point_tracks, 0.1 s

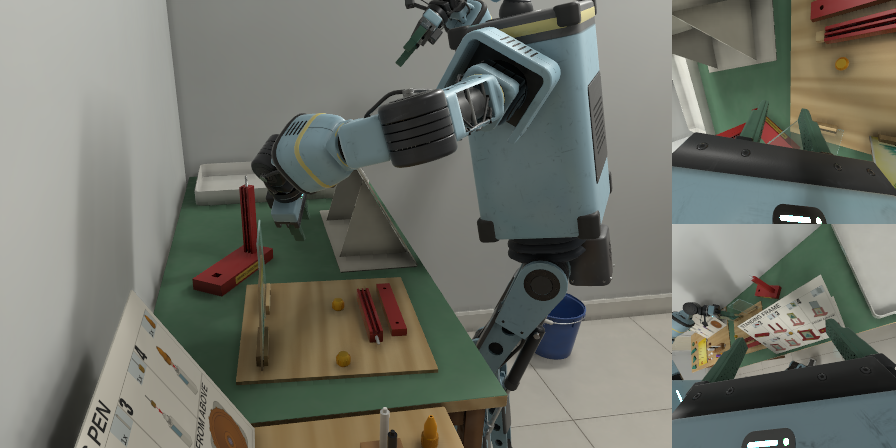R 188 -466 1628, -62 78 -9, -7 6 100, 110. L -71 3 1222, 17 55 82, -16 83 -53, 43. Base. Camera 652, -1 -93 -38
0: (430.2, 20.8, 1.640)
1: (408.1, 44.7, 1.564)
2: (399.3, 61.2, 1.693)
10: (287.2, 189.3, 1.124)
11: (297.9, 237.1, 1.205)
12: (303.6, 211.7, 1.238)
base: (0.000, 0.000, 0.000)

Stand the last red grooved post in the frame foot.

0: (430.1, 20.8, 1.640)
1: (408.1, 44.7, 1.564)
2: (399.3, 61.2, 1.693)
10: (299.7, 198.2, 1.103)
11: (305.6, 246.0, 1.185)
12: (315.9, 220.5, 1.217)
